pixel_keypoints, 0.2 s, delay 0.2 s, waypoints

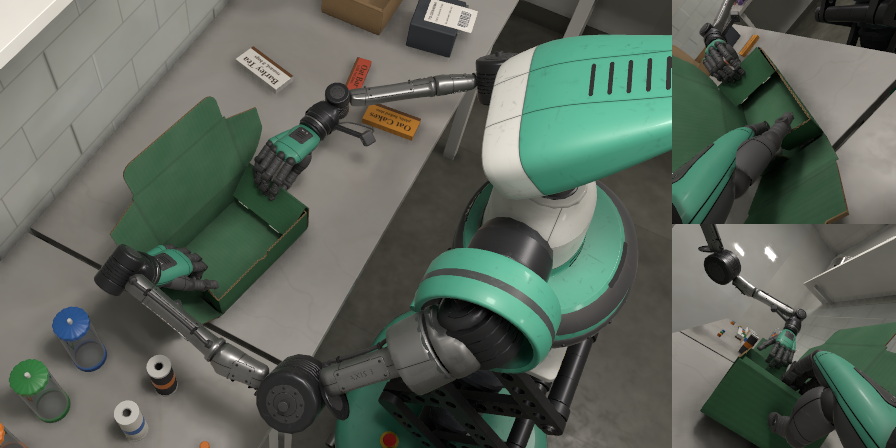R -117 -63 1479, -46 83 32, -41 12 -90, 26, tips 15 25 124, 21 66 126, 4 66 126, -12 66 121, -28 65 109. L -294 129 1373, -18 57 80, -61 58 -55, 0, tips 65 -96 80, 23 -81 105, 5 -84 111, -13 -79 105, -32 -69 91. Base. Camera 1321, 6 -52 -85

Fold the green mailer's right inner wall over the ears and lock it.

R468373505444451501436453509t500500500i500500500m501500500r500500500l500501500 L340555505334613503342602503i500500500m499498502r499499500l500499501 B500500500
